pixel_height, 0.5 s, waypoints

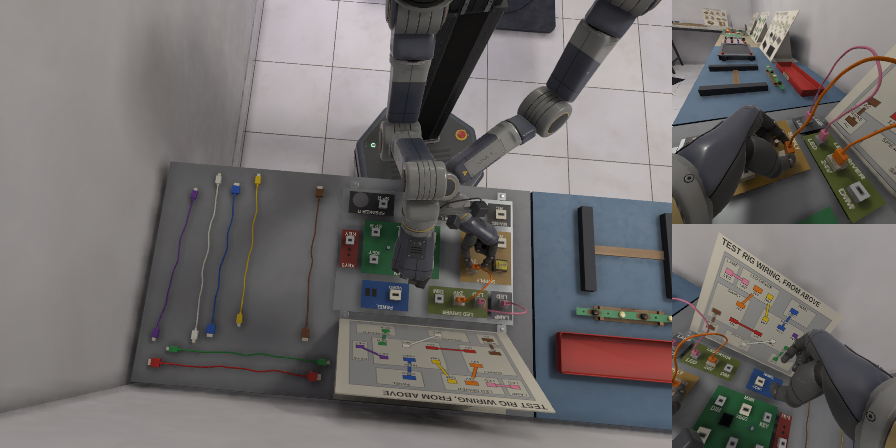R 180 955 143, 13 99 -2, -15 -1 -99, 22, tips 15 21 124, 15 73 125, 6 43 74, -10 40 66, -22 39 59. L 360 1151 183, 0 73 -69, -99 11 11, 8, tips 15 -30 124, 16 -61 126, 7 -45 63, -10 -43 56, -22 -42 51. Base. Camera 1206, 1 97 24, 100 -1 0

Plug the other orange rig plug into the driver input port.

R419267251t500500500i500500500m500500500r500500500l500500500 L476263053500500500492t502490498i501510497m500500500r500500500l500500500 B500500500
